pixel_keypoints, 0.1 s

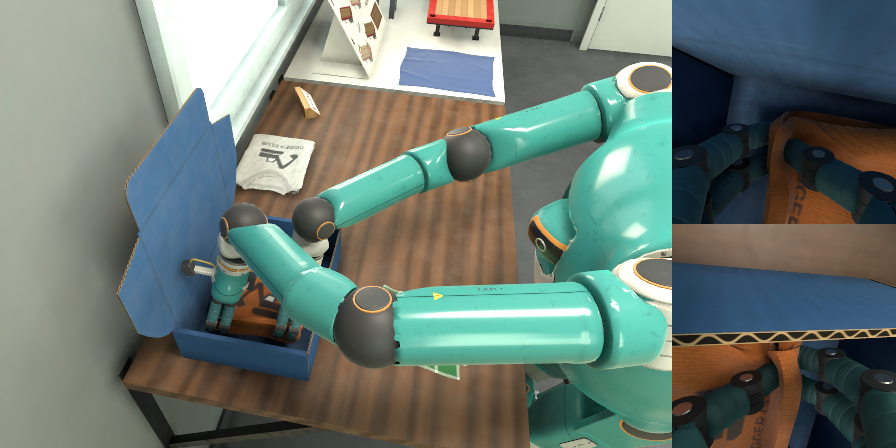R -92 189 908, -25 84 49, -1 50 -87, 3, tips 0 -9 143, 12 12 146, -12 10 146. L -214 176 919, -30 74 60, 5 -62 78, 2, tips 0 7 142, 12 -12 146, -12 -12 146. Base. Camera 825, 1 -69 -72

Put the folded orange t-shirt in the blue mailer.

R463575501450644503448660498t500494502i500503500m500504500 L395573502385630504382647499t500508503i500498500m500497501 B500500500
